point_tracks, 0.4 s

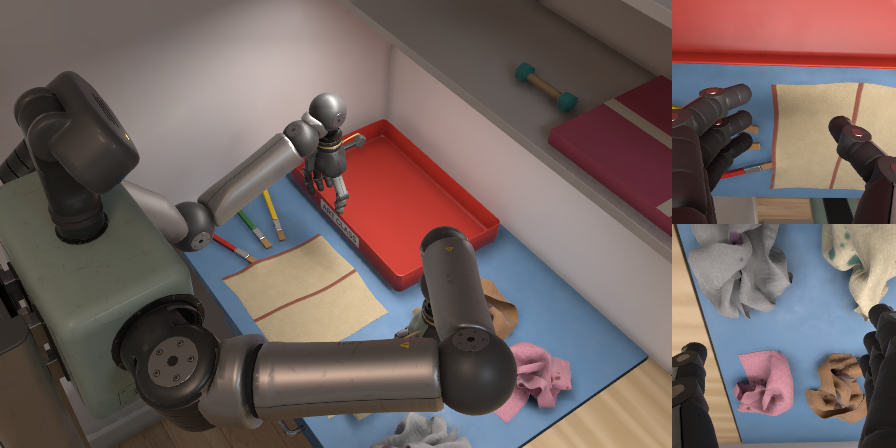R 168 254 1374, -1 69 73, -59 -59 55, 126, tips 0 -75 145, 23 74 147, 0 74 147, -23 74 147. L -17 -67 1728, 0 69 73, 51 62 -59, 64, tips 0 47 145, 23 -34 147, 0 -34 147, -23 -34 147. Base. Camera 1349, 1 -69 -73
0: (436.4, 325.5, 1.287)
1: (457.3, 394.4, 1.334)
2: (403.2, 337.9, 1.415)
3: (0.000, -0.075, 0.145)
4: (0.023, 0.074, 0.147)
5: (0.000, 0.074, 0.147)
6: (-0.023, 0.074, 0.147)
10: (327.1, 153.0, 1.641)
11: (337.1, 204.7, 1.703)
12: (318.1, 182.2, 1.753)
13: (0.000, 0.047, 0.145)
14: (0.023, -0.034, 0.147)
15: (0.000, -0.034, 0.147)
16: (-0.023, -0.034, 0.147)
base: (0.000, 0.000, 0.000)

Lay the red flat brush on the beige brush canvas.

0: (436.6, 325.6, 1.287)
1: (457.4, 394.5, 1.334)
2: (403.3, 337.9, 1.415)
10: (327.2, 152.9, 1.641)
11: (334.4, 201.4, 1.710)
12: (320.8, 185.3, 1.745)
13: (0.000, 0.031, 0.145)
14: (0.023, -0.026, 0.147)
15: (0.000, -0.026, 0.147)
16: (-0.023, -0.026, 0.147)
